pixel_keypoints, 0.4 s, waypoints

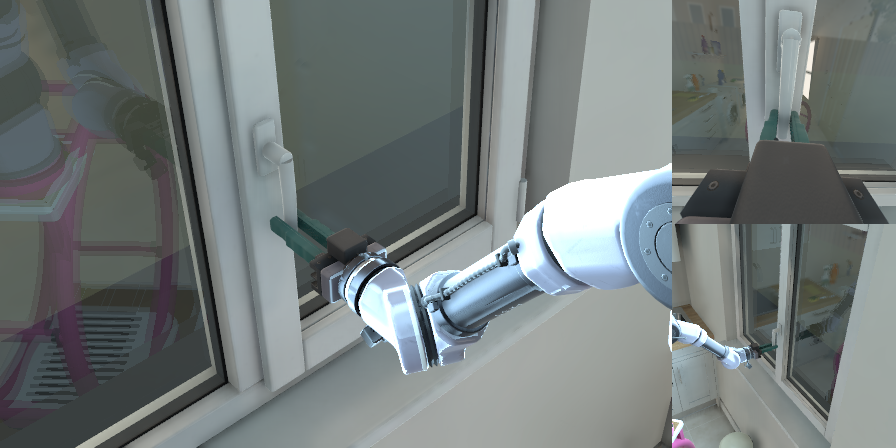R -57 -2 1134, -61 -44 66, 79 -39 48, 17. Camera 1999, -5 -80 -60

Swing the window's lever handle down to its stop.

R513566498426515488472480504
